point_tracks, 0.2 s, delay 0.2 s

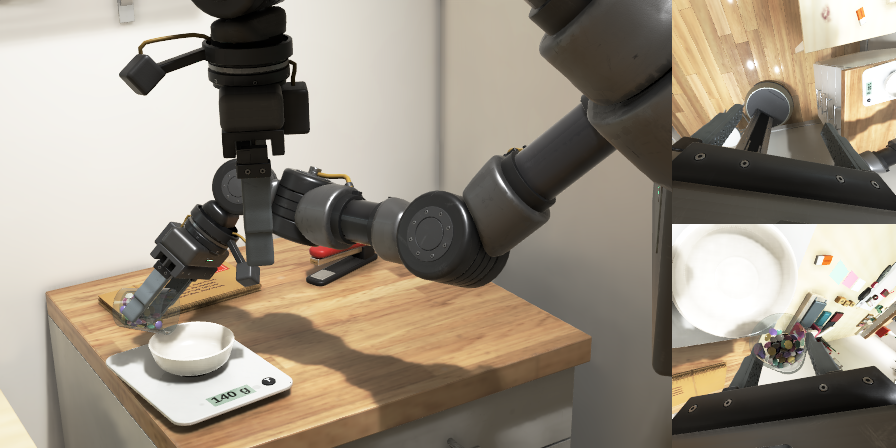R -246 112 1444, -64 76 13, -28 -7 -96, 56. L -64 -1 918, 3 94 35, -9 -35 93, 110. Camera 1573, -3 -94 -35
0: (201.9, 238.8, 1.429)
1: (156.8, 309.2, 1.481)
2: (130.9, 309.7, 1.408)
10: (248.5, 78.1, 0.876)
11: (255.4, 196.0, 0.979)
12: (259.0, 251.2, 0.857)

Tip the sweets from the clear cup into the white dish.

0: (216.0, 247.2, 1.430)
1: (154.6, 308.7, 1.472)
2: (138.7, 310.2, 1.400)
10: (248.8, 78.0, 0.876)
11: (255.6, 195.9, 0.979)
12: (259.2, 251.1, 0.857)
